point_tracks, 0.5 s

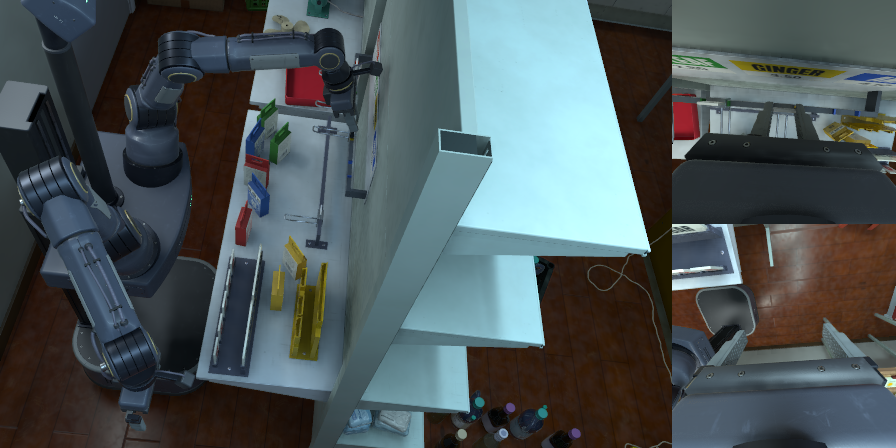R -367 332 1184, -13 54 83, -7 83 -55, 110. L 43 -250 1473, 26 54 80, -6 84 -55, 31. Base. Camera 1436, 13 -54 -83
0: (137.9, 373.6, 1.084)
1: (153.9, 362.0, 1.219)
2: (138.1, 428.2, 1.148)
10: (340.1, 83.7, 1.377)
11: (352.2, 127.7, 1.459)
12: (353.2, 111.9, 1.487)
base: (0.000, 0.000, 0.000)

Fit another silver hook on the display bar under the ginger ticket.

0: (137.9, 373.5, 1.084)
1: (153.9, 362.0, 1.219)
2: (138.1, 428.1, 1.148)
10: (338.9, 90.2, 1.395)
11: (351.3, 132.4, 1.478)
12: (352.3, 118.2, 1.503)
